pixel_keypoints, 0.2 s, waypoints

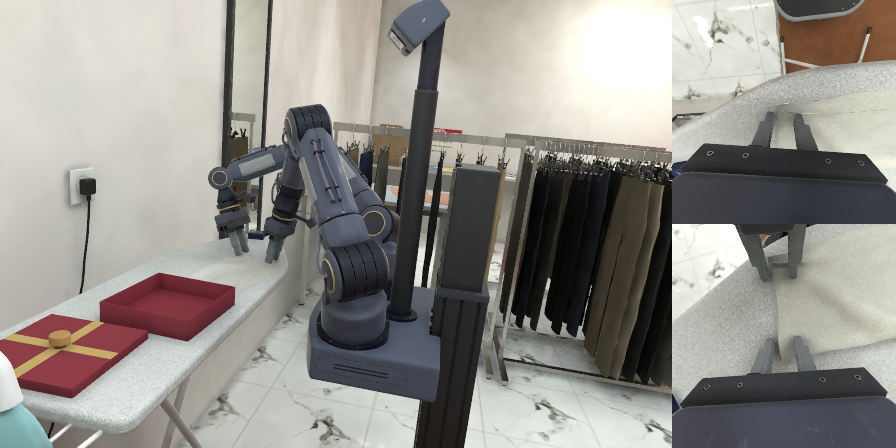R -284 79 1481, 27 96 8, -38 18 -91, 28. L -187 98 1444, -28 91 30, -38 18 -91, 28. Base. Camera 1339, 9 -97 -23

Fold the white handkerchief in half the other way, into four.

R393483498408538493402541503 L446495498433552503438548493 B500500500
